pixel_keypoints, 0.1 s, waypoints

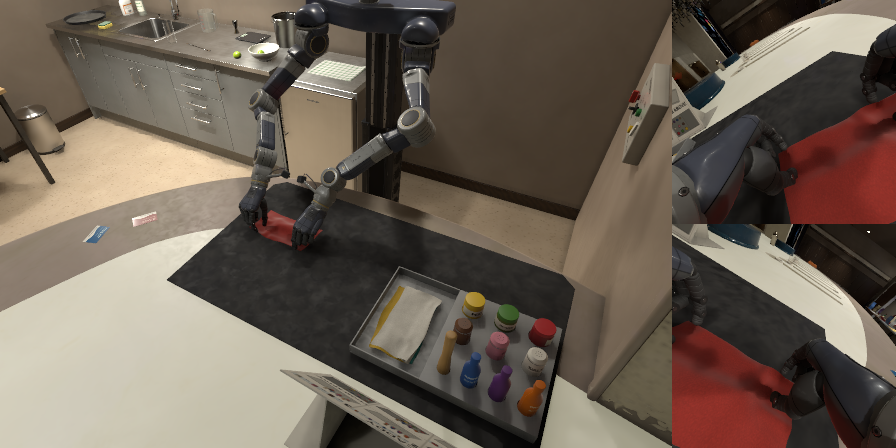R -265 7 1456, 11 87 49, -50 47 -72, 16, tips 16 25 124, 15 69 125, 7 43 74, -10 40 66, -21 39 60. L -119 61 1386, -19 76 62, 52 -46 72, 18, tips 15 -24 124, 15 -71 126, 7 -44 74, -10 -40 66, -21 -39 60. Base. Camera 989, -4 -74 -67

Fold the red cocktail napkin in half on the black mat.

R416456501426500498421505503t500507499i500494499m500500498r500500498l501500498 L469484499468521502459531497t499501501i500500500m500500500r500499499l500500500 B499499500
